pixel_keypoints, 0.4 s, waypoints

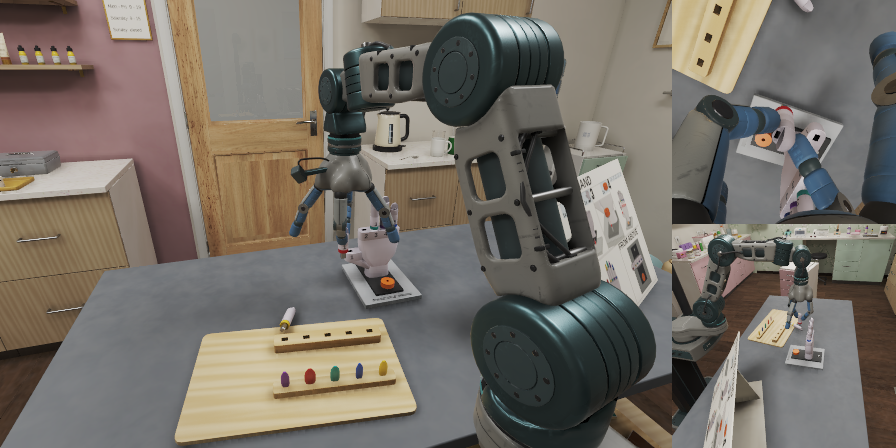R 15 18 688, 0 92 40, 14 -40 91, 15, tips 0 -18 156, 98 0 156, 0 16 157, -98 0 156. Base. Camera 1322, 0 -91 -41

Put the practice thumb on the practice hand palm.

R514417591512502598514496576t500508496i500500500m500486493r500500500 B500500500
